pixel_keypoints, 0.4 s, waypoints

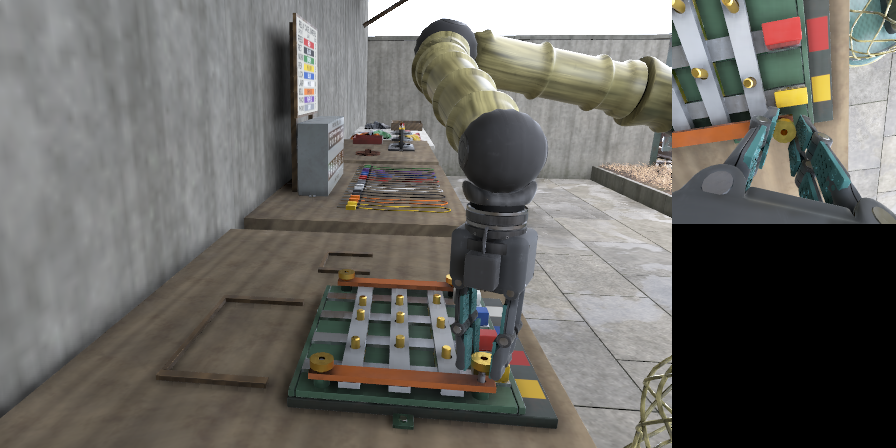R 172 147 574, 0 97 26, 84 14 -52, 25. Base. Camera 373, 1 -97 -26

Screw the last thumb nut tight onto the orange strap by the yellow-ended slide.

R655553504638695493654702515 B500500500
